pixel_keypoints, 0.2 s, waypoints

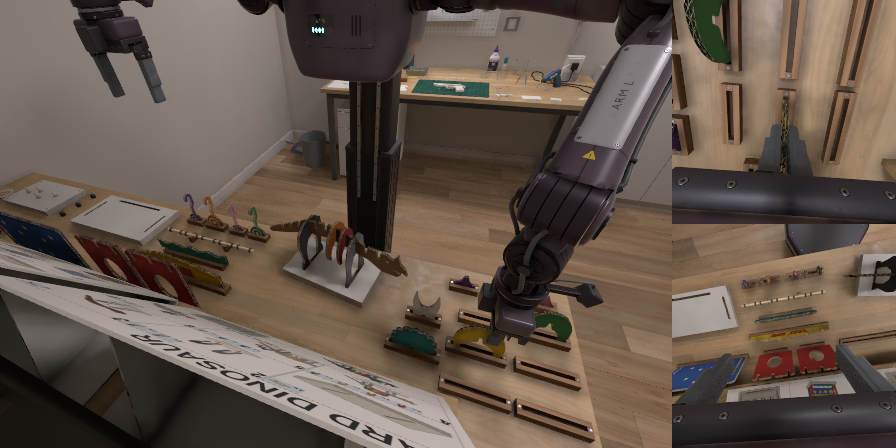R -387 -255 592, 5 77 64, 90 24 -36, 110. L 281 199 544, 5 77 64, -36 61 -71, 6. Base. Camera 586, -5 -77 -64

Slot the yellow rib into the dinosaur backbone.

R269193500280299500324308500 L681594481658666488658651481 B500500500
